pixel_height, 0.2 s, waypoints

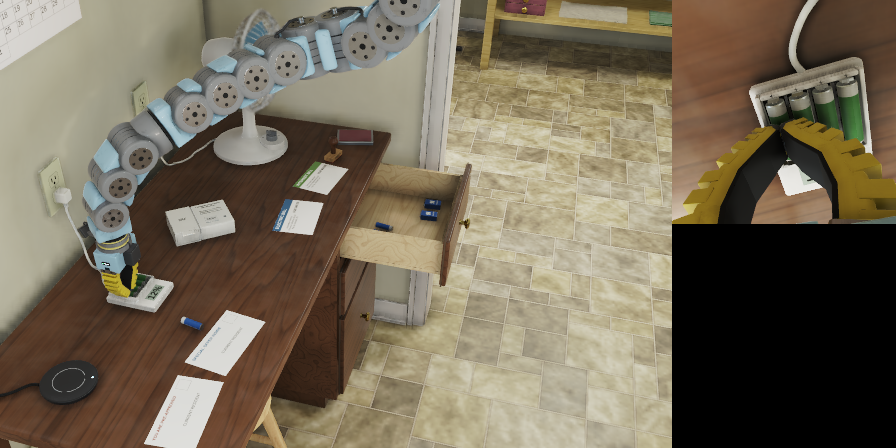R -444 1066 1248, 1 100 5, 29 -5 96, 0. Base. Camera 1262, 0 58 81, 100 0 0

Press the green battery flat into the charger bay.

R125289197500500500515 B500500500
